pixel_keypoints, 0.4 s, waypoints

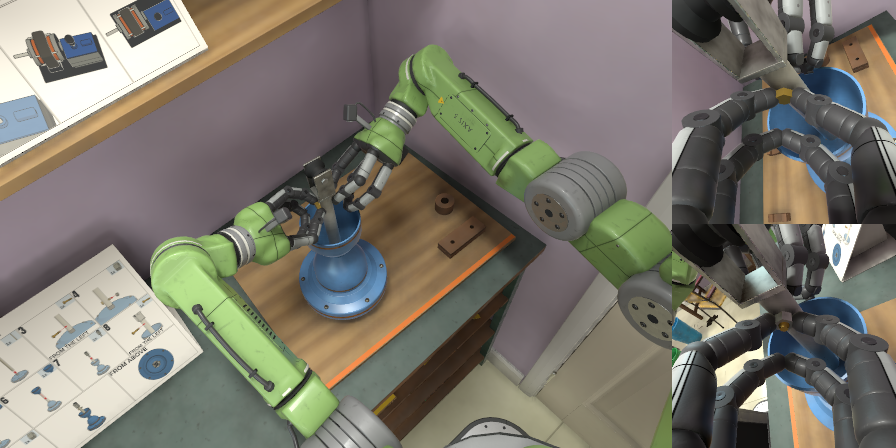R 12 -42 794, -56 83 6, -40 -33 86, 9, tips 18 -12 146, 18 13 147, -18 6 144, -18 -6 144. L -46 -21 789, 61 -33 72, 50 86 -3, 7, tips 20 11 146, 18 -12 146, -18 -6 145, -18 3 145. Base. Camera 1786, -12 -56 -82

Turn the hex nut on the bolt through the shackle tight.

R544375500510468495501458504t501495500i500504500m500504500r500496500 L422517500476487500470472500t499472484i501541470m500536473r500463471 B500500500
